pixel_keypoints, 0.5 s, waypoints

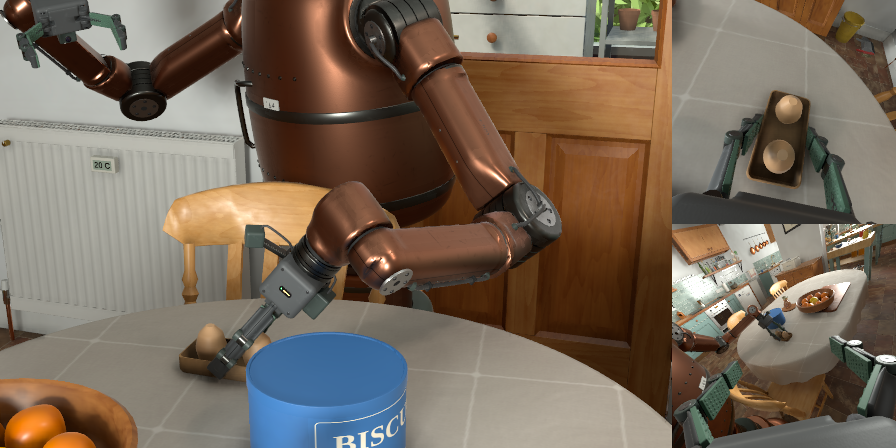R -439 -293 1669, 40 61 -69, -92 26 -30, 138. L -137 172 1329, -59 67 45, 33 -31 89, 73. Camera 1384, -1 -94 -33

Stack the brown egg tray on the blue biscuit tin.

R230196500 L457484455417560456391597455
